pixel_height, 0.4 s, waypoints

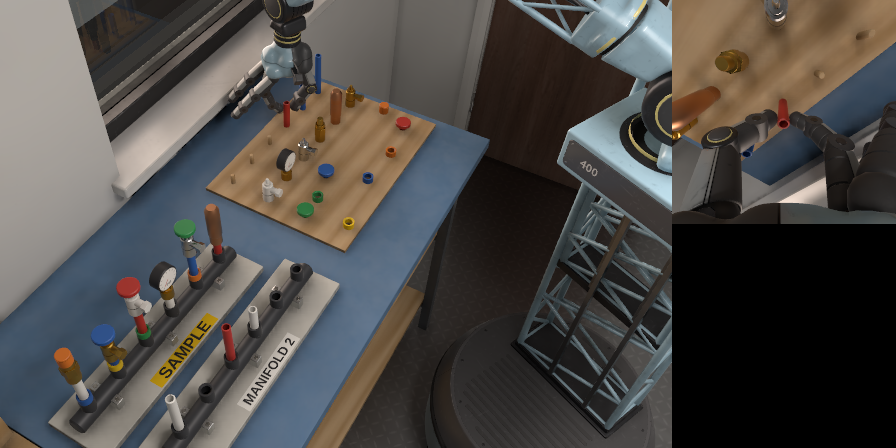R -93 1077 1315, -4 100 -1, -96 -4 -26, 15, tips 0 -21 176, 30 125 157, 0 17 178, -30 124 157. Base. Camera 1154, 2 75 66, 100 -2 0

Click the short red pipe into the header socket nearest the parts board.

R285098091500500500485t500516494i500494504m500475488r500496504 B500500500
